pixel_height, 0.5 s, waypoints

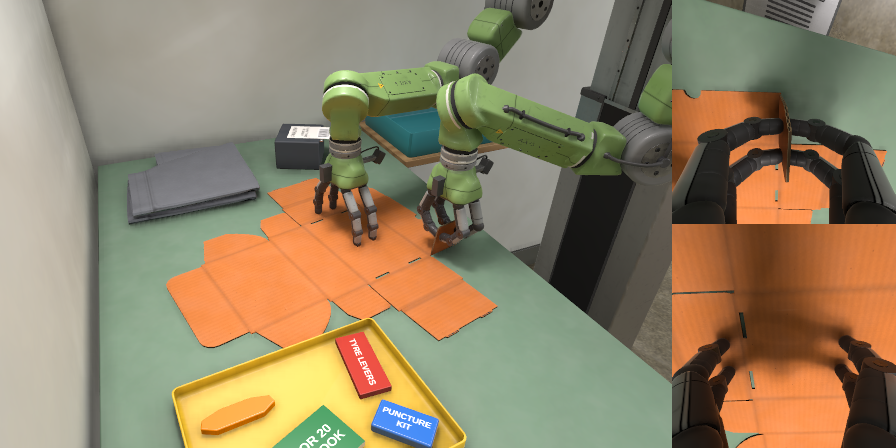R 15 525 829, -1 100 0, 56 0 -83, 122, tips 18 -69 147, 18 69 146, -18 69 146, -18 -69 147. L 204 506 742, 0 100 0, 57 0 -82, 0, tips 19 7 129, 18 -8 130, -18 -8 131, -18 7 130. Base. Camera 540, 0 54 84, 100 0 0

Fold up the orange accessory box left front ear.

R351215023501506499495t500501500i500498501m500499501r500500500 L451238034500505500500t500491494i500518488m500519487r500483488 B500500500
